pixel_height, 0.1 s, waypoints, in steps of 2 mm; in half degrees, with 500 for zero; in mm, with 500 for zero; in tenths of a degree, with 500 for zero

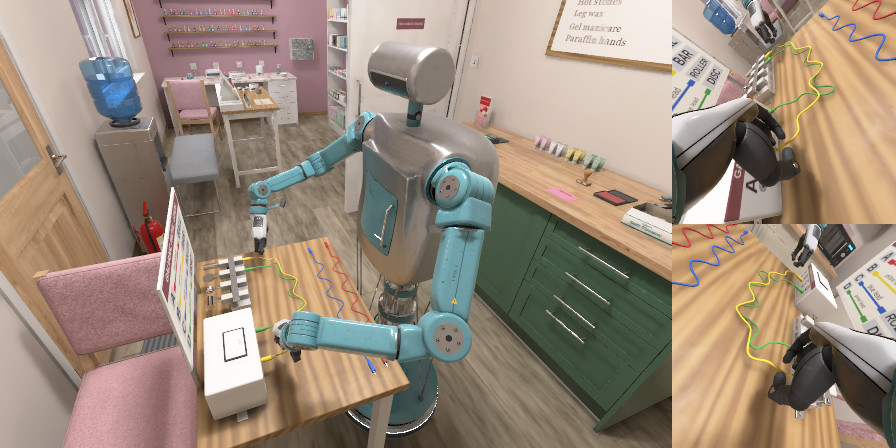R -269 753 959, -3 100 0, 1 0 -100, 9, tips 17 30 106, 18 63 107, 7 44 73. L -120 752 528, -4 100 -3, 61 0 -79, 8, tips 18 -30 106, 18 -64 108, 6 -43 73. Base. Camera 1640, 0 55 83, 100 0 0

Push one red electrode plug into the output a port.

R266248443499511500501t500500500i500500500m500500500 L294351444501490500501t500500500i500500500m500500500 B500500500
